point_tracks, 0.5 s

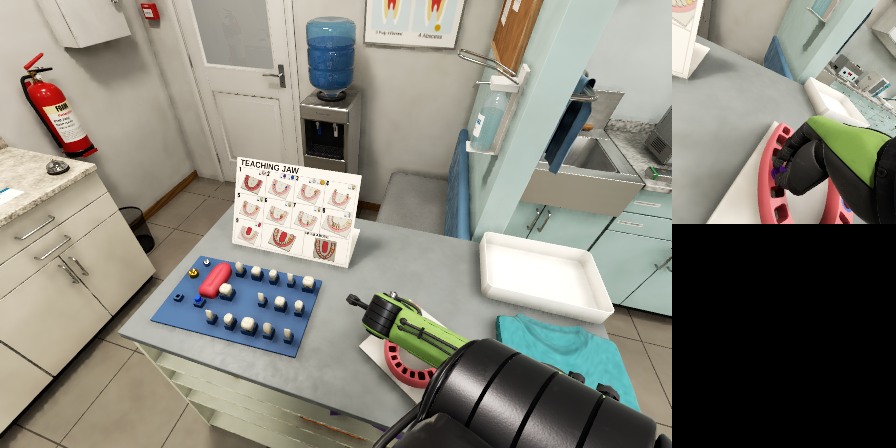R 153 267 782, -2 75 66, 72 -45 53, 2, tips 13 36 124, 24 54 126, 6 53 124, -10 41 57. Base. Head -42 42. Camera 781, 0 -74 -67
0: (402.8, 300.5, 0.702)
1: (392.3, 330.7, 0.776)
2: (397.7, 325.2, 0.788)
3: (0.013, 0.036, 0.124)
4: (0.024, 0.054, 0.126)
5: (0.006, 0.053, 0.124)
6: (-0.010, 0.041, 0.057)
base: (0.000, 0.000, 0.000)
head: (-0.732, 0.732)

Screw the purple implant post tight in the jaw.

0: (400.8, 300.8, 0.701)
1: (390.3, 327.9, 0.782)
2: (397.9, 326.9, 0.784)
3: (0.018, 0.051, 0.119)
4: (0.022, 0.045, 0.123)
5: (0.006, 0.048, 0.122)
6: (-0.010, 0.043, 0.055)
base: (0.000, 0.000, 0.001)
